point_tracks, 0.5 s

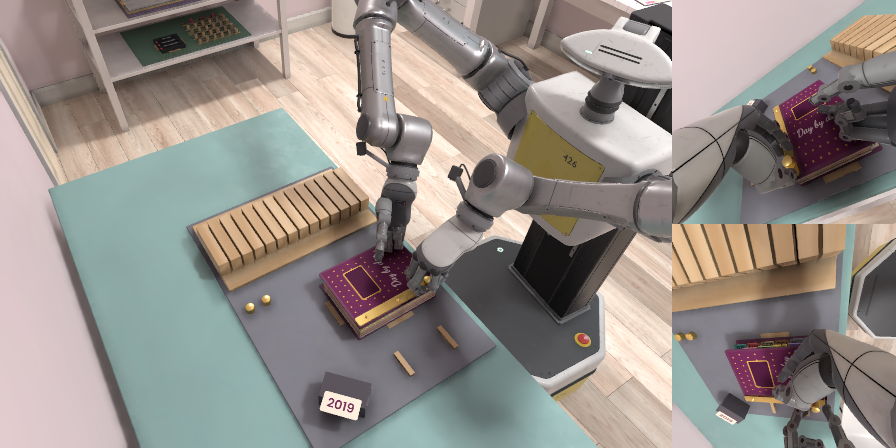R 85 53 985, -22 84 -50, 4 52 85, 0, tips 17 39 134, 17 63 135, 6 47 80, -11 43 71. L 173 102 960, -1 66 76, 79 -45 40, 26, tips 15 -29 134, 26 -72 135, 7 -72 135, -11 -44 71. Base. Camera 853, 1 -67 -75
0: (389.4, 199.7, 1.045)
1: (379.3, 247.8, 0.976)
2: (379.0, 252.7, 0.993)
3: (0.017, 0.039, 0.134)
4: (0.017, 0.063, 0.135)
5: (0.006, 0.047, 0.080)
6: (-0.011, 0.043, 0.071)
10: (437.0, 236.9, 0.869)
11: (435.5, 271.3, 0.969)
12: (417.7, 283.5, 0.950)
13: (0.015, -0.029, 0.134)
14: (0.026, -0.072, 0.135)
15: (0.007, -0.072, 0.135)
16: (-0.011, -0.044, 0.071)
base: (0.000, 0.000, 0.000)

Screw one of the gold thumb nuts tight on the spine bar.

0: (388.5, 200.7, 1.049)
1: (378.4, 248.1, 0.978)
2: (378.0, 253.6, 0.997)
3: (0.016, 0.039, 0.134)
5: (0.006, 0.051, 0.083)
10: (437.0, 237.0, 0.869)
11: (423.2, 268.2, 0.974)
12: (431.3, 288.1, 0.943)
